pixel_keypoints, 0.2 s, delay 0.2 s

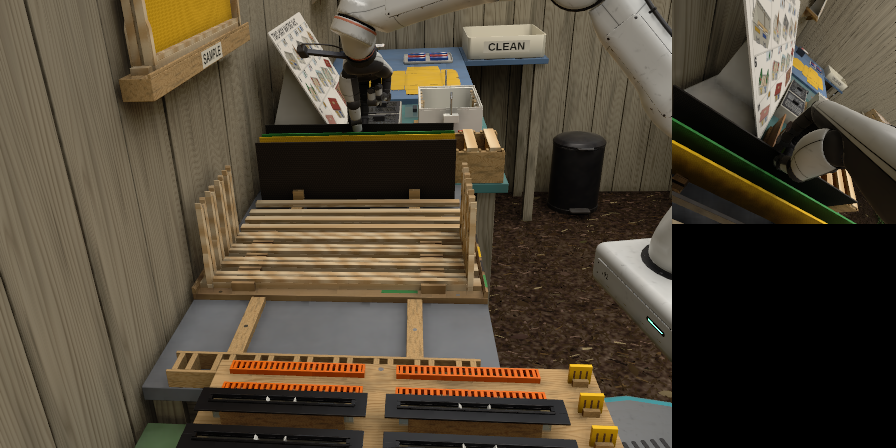R 51 -228 1418, 6 87 49, 12 -50 86, 0, tips 22 57 176, 34 76 178, 9 77 178, -14 58 86, -30 57 77. Base. Camera 537, -5 -91 -42

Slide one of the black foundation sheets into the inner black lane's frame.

R516214472518298473519293473t502518494i498490496m499491496r499501495l500502496 B500500500
